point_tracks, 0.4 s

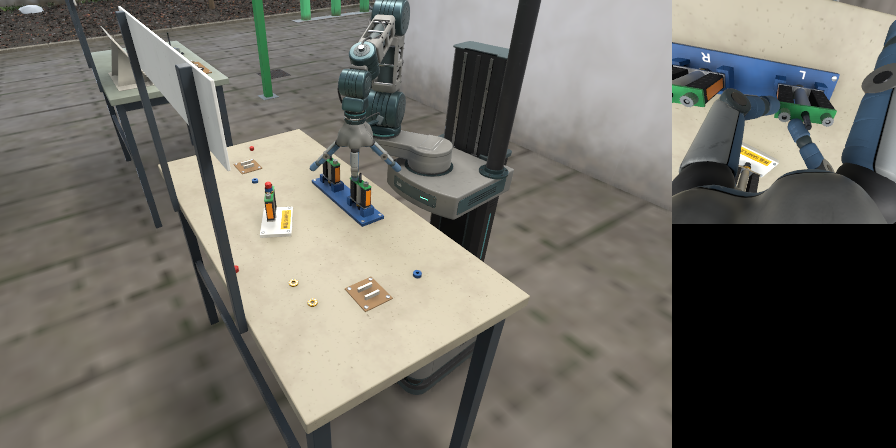R 56 -153 1259, 3 81 58, -7 58 -81, 21, tips 0 -20 158, 124 0 138, 0 20 157, -124 0 138. Base. Camera 732, -2 -81 -58
0: (354.1, 133.3, 1.189)
1: (354.3, 168.0, 1.276)
2: (353.9, 174.8, 1.242)
3: (0.000, -0.020, 0.158)
4: (0.124, 0.000, 0.138)
5: (0.000, 0.020, 0.157)
6: (-0.124, 0.000, 0.138)
base: (0.000, 0.000, 0.000)

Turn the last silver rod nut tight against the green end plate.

0: (354.1, 133.3, 1.189)
1: (354.2, 168.4, 1.274)
2: (354.0, 174.3, 1.244)
3: (0.000, -0.015, 0.158)
5: (0.000, 0.016, 0.157)
